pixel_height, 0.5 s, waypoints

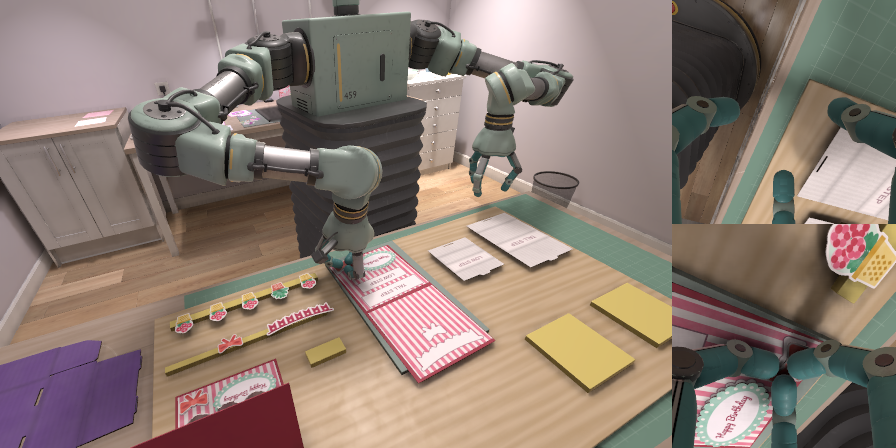R -8 438 534, -10 97 20, -41 -23 88, 8, tips 0 -13 132, 10 6 132, -10 6 132. L 363 389 775, 0 100 0, 97 0 -24, 72, tips 0 44 147, 38 -22 147, -38 -22 147. Base. Camera 459, -3 53 85, 100 6 0

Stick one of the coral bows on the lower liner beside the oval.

R344267019475500488497t500502499i498499499m501500500 L485184070500500500501t500501500i500500500m500500500 B500500500
